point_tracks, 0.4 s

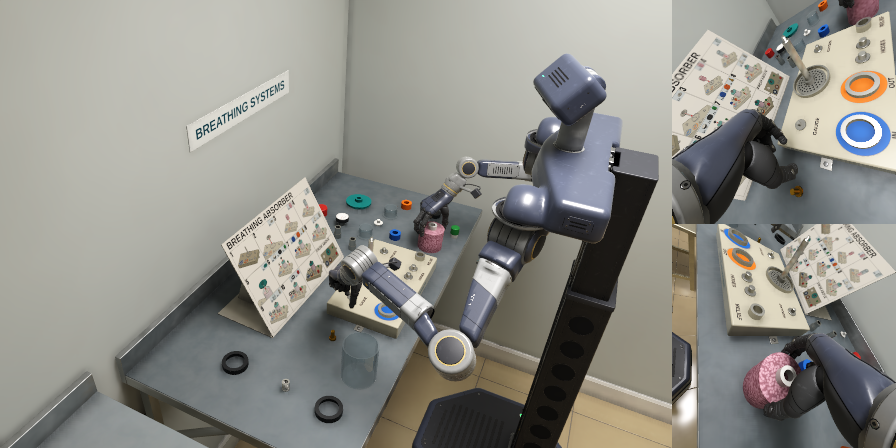R 325 17 1847, -3 83 55, -92 20 -35, 77, tips 15 0 125, 24 91 125, 6 92 125, -10 40 65, -21 39 59. L 37 201 1493, -3 83 56, 24 55 -80, 20, tips 15 -23 124, 15 -72 125, 7 -44 74, -10 -40 66, -22 -39 60. Base. Camera 1928, 3 -83 -56
0: (435.7, 197.7, 1.780)
1: (443.2, 225.2, 1.863)
2: (418.8, 231.0, 1.830)
3: (0.015, 0.000, 0.125)
4: (0.024, 0.091, 0.125)
5: (0.006, 0.092, 0.125)
6: (-0.010, 0.040, 0.065)
7: (-0.021, 0.039, 0.059)
10: (350.5, 261.9, 1.426)
11: (350.4, 301.4, 1.477)
12: (346.6, 291.8, 1.509)
13: (0.015, -0.023, 0.124)
14: (0.015, -0.072, 0.125)
15: (0.007, -0.044, 0.074)
16: (-0.010, -0.040, 0.066)
17: (-0.022, -0.039, 0.060)
base: (0.000, 0.000, 0.000)

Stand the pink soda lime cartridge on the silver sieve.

0: (435.4, 196.1, 1.776)
1: (440.9, 224.3, 1.856)
2: (420.5, 229.1, 1.828)
3: (0.017, 0.036, 0.122)
4: (0.023, 0.073, 0.125)
5: (0.006, 0.075, 0.123)
6: (-0.010, 0.040, 0.061)
7: (-0.020, 0.039, 0.055)
13: (0.015, -0.022, 0.124)
14: (0.015, -0.070, 0.125)
15: (0.006, -0.043, 0.073)
16: (-0.010, -0.040, 0.065)
17: (-0.021, -0.040, 0.059)
